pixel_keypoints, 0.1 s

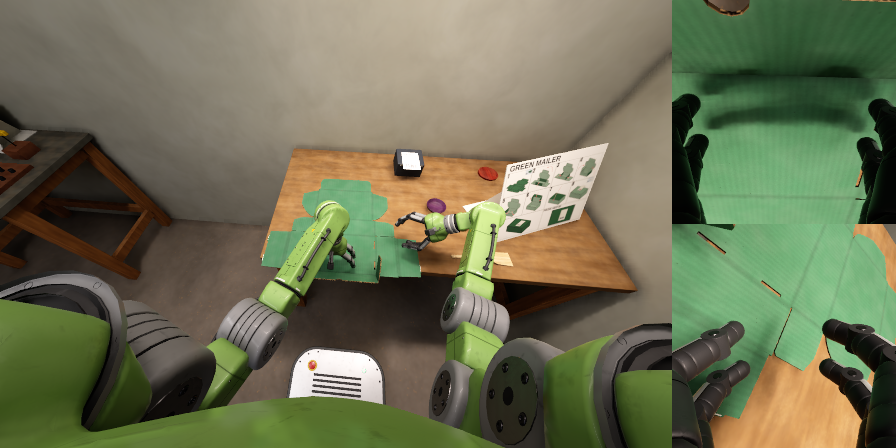R 244 33 806, -69 20 69, -30 -95 -2, 60, tips 19 -38 146, 18 38 146, -18 38 147, -18 -38 147. L -12 124 796, 0 55 83, -100 -6 4, 126, tips 18 74 147, 18 -73 147, -18 -73 147, -18 73 147. Base. Camera 764, 0 -56 -83

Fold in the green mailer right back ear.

R600500513571524519562490502t500499500i500502500m500501500r500499500 L495532521475554518516558518t500499500i500500500m500500500r500500500 B500500500
